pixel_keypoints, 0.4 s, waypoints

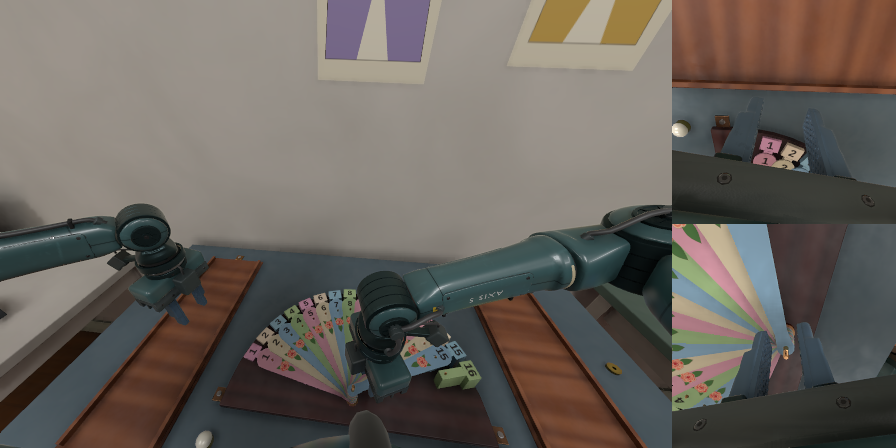R 61 269 391, 0 83 56, 29 54 -79, 25. L -302 178 469, 1 83 56, 31 -53 79, 38. Base. Camera 534, 0 -83 -56

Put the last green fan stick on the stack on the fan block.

R611674451584709464596753457 L332563500 B500500500
